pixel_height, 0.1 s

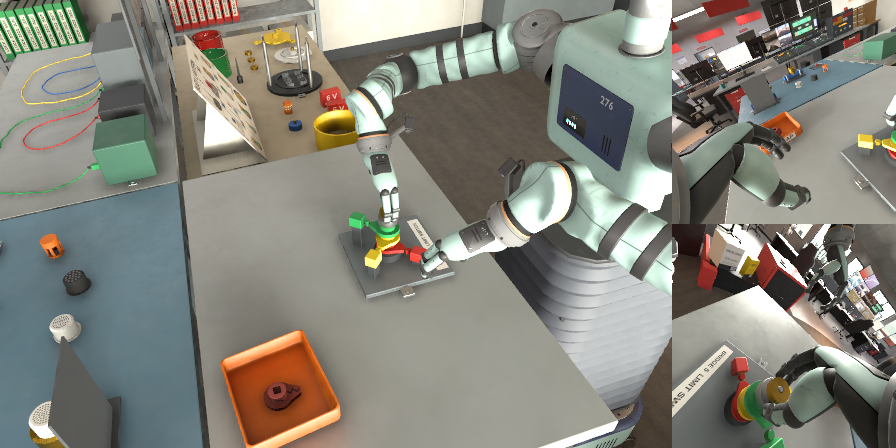R 54 630 770, 0 100 2, 12 2 -99, 33, tips 13 17 104, 20 62 105, 5 63 105. L 127 564 553, -14 92 37, 93 0 36, 48, tips 13 -8 105, 20 -70 106, 5 -70 106. Base. Camera 754, -5 65 76, 100 7 0

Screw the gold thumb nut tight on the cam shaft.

R386209124499442500501t499499500i500500500m500500500 L445262190t500500500i500500500m500501500 B500500500
